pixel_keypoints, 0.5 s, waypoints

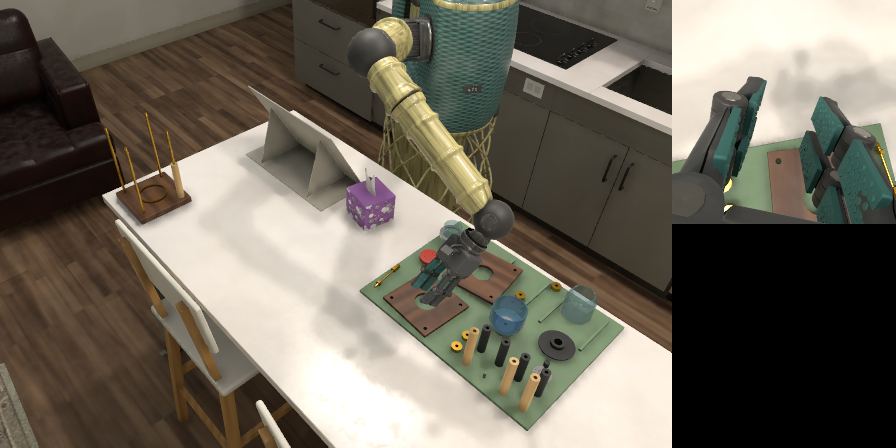R 214 156 1365, -55 72 42, -30 -65 70, 40. Base. Camera 1250, 1 -74 -67

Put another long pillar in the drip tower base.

R684585500657655497643627496 B500500500
